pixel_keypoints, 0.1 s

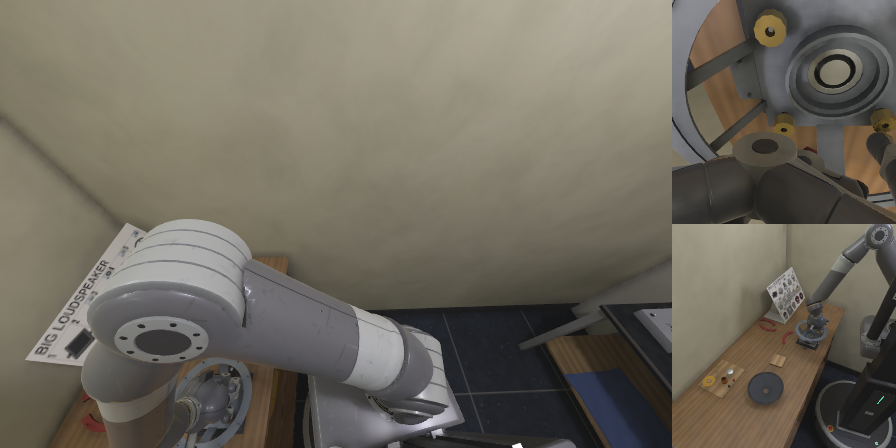R -295 451 643, 9 32 94, -99 -6 11, 25, tips 0 29 122, 30 -53 61, 0 78 181, -30 -55 58. Base. Camera 865, 0 -66 -76

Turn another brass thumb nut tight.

R355786463392756470380753470t500500499i500501500m500494501r500501500
